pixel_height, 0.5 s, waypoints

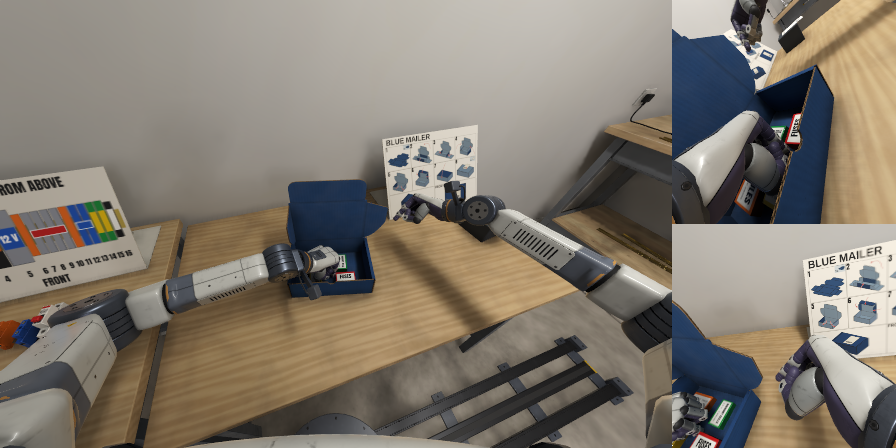R 186 465 491, -73 68 -2, -4 -1 100, 0, tips 21 44 80, 17 48 125, 6 43 74, -10 40 66, -22 39 60. L -13 600 380, 14 98 12, -75 19 -63, 0, tips 21 -44 80, 18 -45 124, 6 -44 74, -10 -40 66, -22 -39 60. Base. Head 0 45. Camera 615, 0 71 71, 100 0 0

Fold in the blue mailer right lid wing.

R383217149500500500500t500500500i500500500m500500500r500500500l500500500 L330275007499500501500t500500500i500497501m500500500r500500500l500501500 B500500500 E496499
